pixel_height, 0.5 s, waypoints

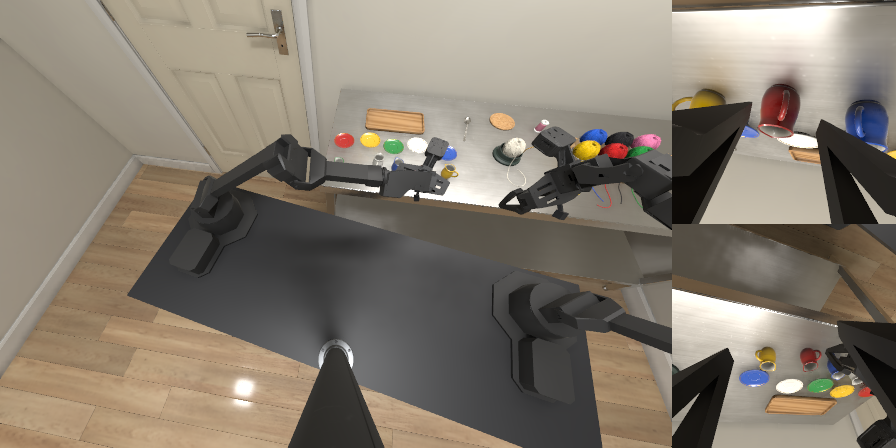R 426 457 287, -15 94 31, -91 -1 -42, 66. L 274 599 451, 31 74 59, -88 0 47, 42. Camera 665, 0 90 43, 100 0 0

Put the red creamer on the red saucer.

L418177030501501500487
